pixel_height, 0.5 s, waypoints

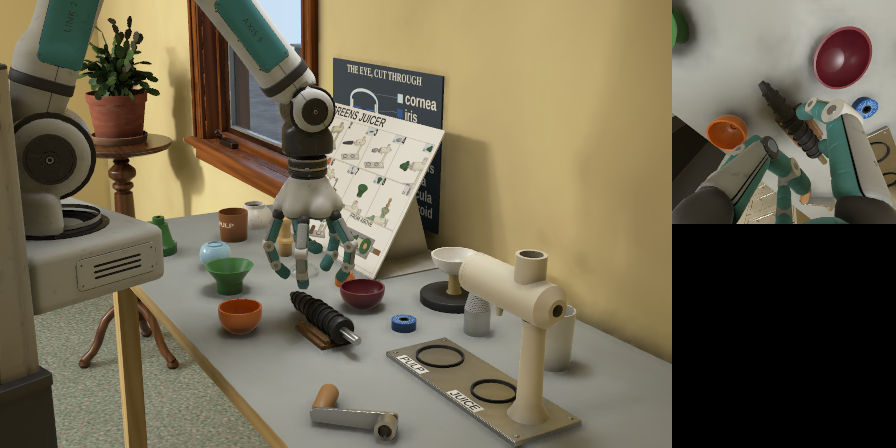R -42 437 1241, 0 100 0, 49 0 -87, 77, tips 0 28 100, 35 -11 147, 32 45 146, -32 45 146, -35 -11 147. Base. Camera 532, 0 28 96, 100 0 0

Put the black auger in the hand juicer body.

R309302036500500501501t500500500i501500500m500500500r500500500l499500500
